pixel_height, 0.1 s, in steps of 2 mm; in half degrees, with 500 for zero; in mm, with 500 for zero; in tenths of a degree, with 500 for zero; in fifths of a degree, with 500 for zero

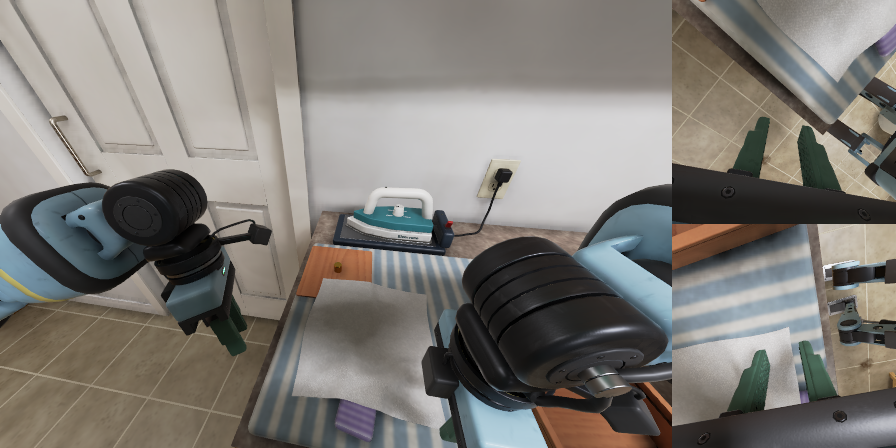R 133 336 91, 1 100 2, -15 2 -99, 31. L -146 325 177, 22 96 -18, 33 -24 -91, 30. Base. Head 8 35. Camera 1270, 0 58 82, 100 0 0

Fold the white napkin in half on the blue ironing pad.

R447409467500500500500 L257343473507518504500 E501499
